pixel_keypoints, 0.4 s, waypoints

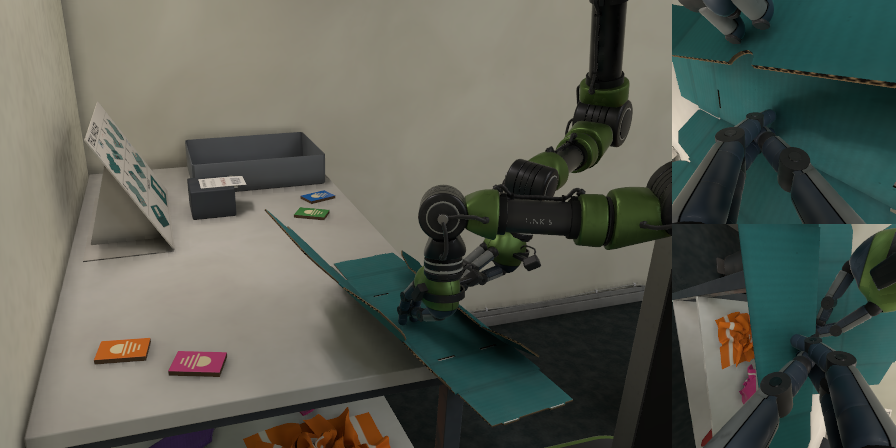R 229 127 1120, -71 70 -13, -52 -64 -57, 0, tips 0 27 140, 12 16 151, -12 20 155. L 136 173 1069, -22 61 76, 34 78 -52, 0, tips 0 -27 140, 12 -18 154, -12 -17 153. Base. Camera 1375, 0 -93 -38

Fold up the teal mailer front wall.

R668535501626608500621599500t500505496i500499501m500489498 L600595500578657500574642500t500493495i500505498m500504497 B500500500
